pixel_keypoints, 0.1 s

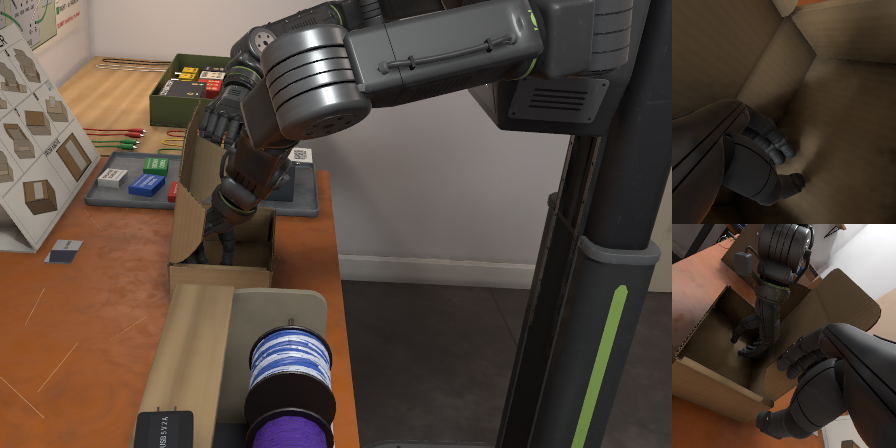R -177 -111 1215, -20 96 18, -15 15 -98, 43, tips 12 11 104, 18 67 105, 3 67 106, -10 68 103, -23 69 92. L -185 69 1117, 3 93 38, 93 11 -36, 16, tips 12 -24 104, 17 -52 105, 3 -55 105, -10 -54 102, -23 -57 91. Base. Camera 563, 9 -90 -42

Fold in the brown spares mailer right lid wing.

R405292484398401486390407481i500501500m500501500r500500500l500500500 L369463503391577501365571503t501500501i501488503m500496503r499497501l500499500 B500500500
